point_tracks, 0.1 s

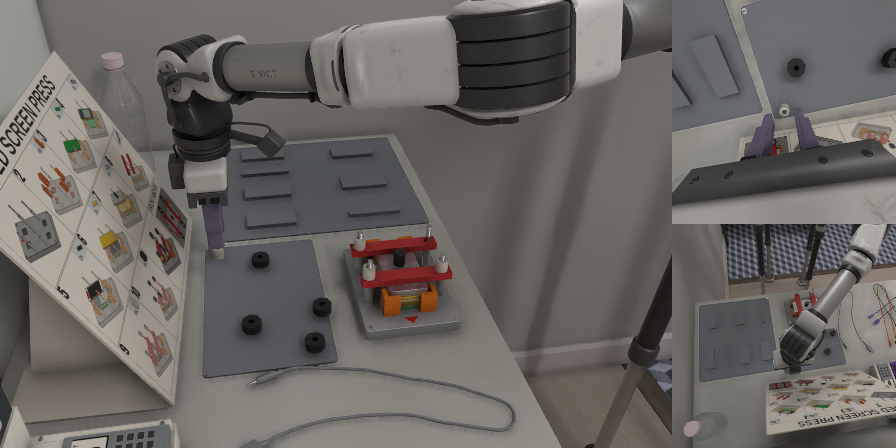R -160 10 819, 0 82 57, 16 56 -81, 29. Base. Camera 1268, 0 -82 -57
0: (204.1, 150.3, 0.751)
1: (215.1, 220.6, 0.839)
2: (215.0, 241.3, 0.800)
base: (0.000, 0.000, 0.000)

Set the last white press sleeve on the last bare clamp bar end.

0: (204.5, 153.2, 0.754)
1: (215.4, 223.0, 0.841)
2: (215.3, 243.8, 0.802)
